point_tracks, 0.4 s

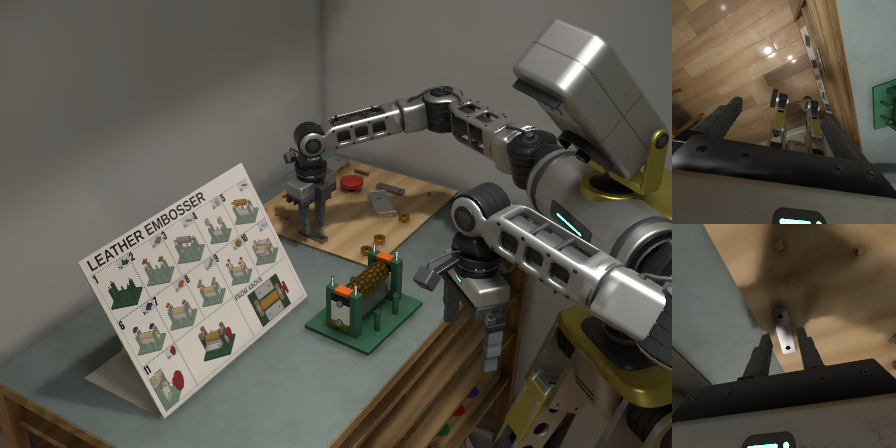R -52 1 1958, 1 85 52, 67 -39 63, 35. L 189 161 1252, 1 86 51, -32 -48 81, 110. Base. Camera 1045, -1 -86 -51
0: (310.2, 175.8, 1.896)
1: (303.0, 228.5, 1.941)
2: (320.0, 218.8, 1.975)
10: (474.9, 266.1, 1.191)
11: (448.8, 310.9, 1.305)
12: (489.8, 365.0, 1.199)
base: (0.000, 0.000, 0.000)

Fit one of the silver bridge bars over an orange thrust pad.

0: (310.4, 182.6, 1.904)
1: (303.1, 234.9, 1.949)
2: (320.0, 225.2, 1.984)
10: (475.1, 266.1, 1.191)
11: (449.1, 310.8, 1.305)
12: (490.0, 365.0, 1.199)
